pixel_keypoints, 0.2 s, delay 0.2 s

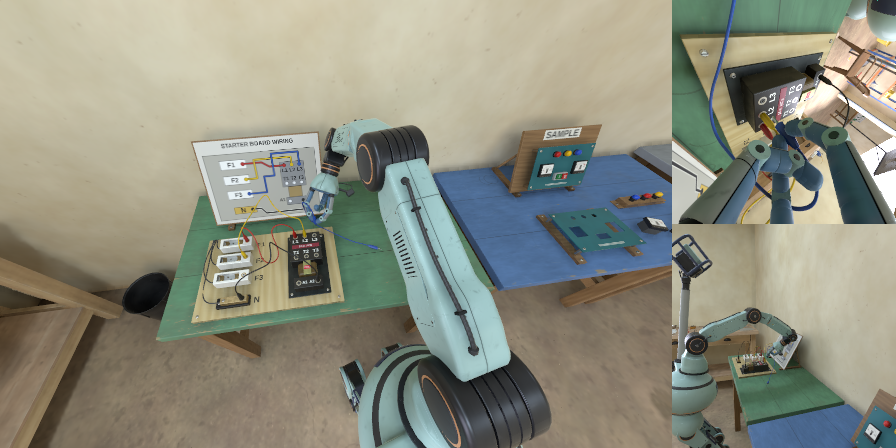R -67 -18 741, -30 94 15, -22 8 -97, 17, tips 0 28 100, 11 4 145, -9 0 142. Base. Head -20 53. Camera 718, 0 -60 -80

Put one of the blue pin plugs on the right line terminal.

R485442502477494490475495509t500500500i487496493m511502496 B500500500
